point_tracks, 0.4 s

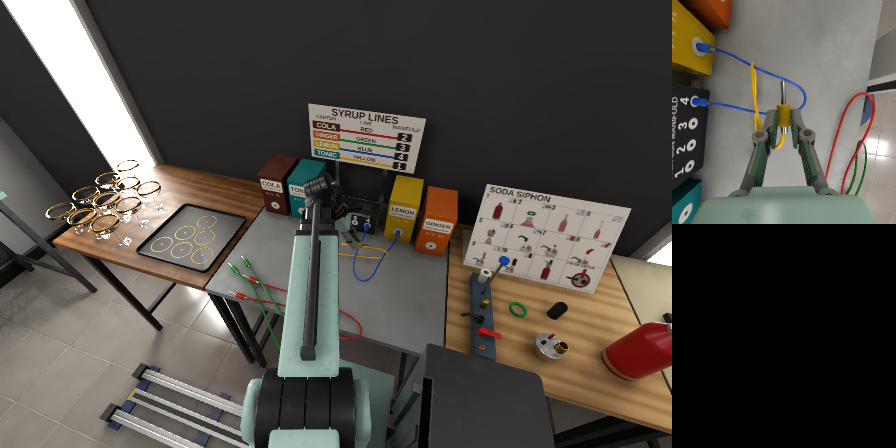R 60 59 910, 45 68 58, -13 70 -71, 16. Base. Head -73 45. Camera 857, 0 -71 -71
0: (337.1, 215.3, 0.840)
1: (354.4, 237.3, 0.923)
2: (353.4, 245.7, 0.897)
base: (0.000, 0.000, 0.000)
head: (-1.277, 0.784)

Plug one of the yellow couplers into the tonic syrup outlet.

0: (308.0, 209.5, 0.886)
1: (321.5, 226.4, 0.987)
2: (324.3, 230.0, 0.975)
head: (-1.275, 0.783)
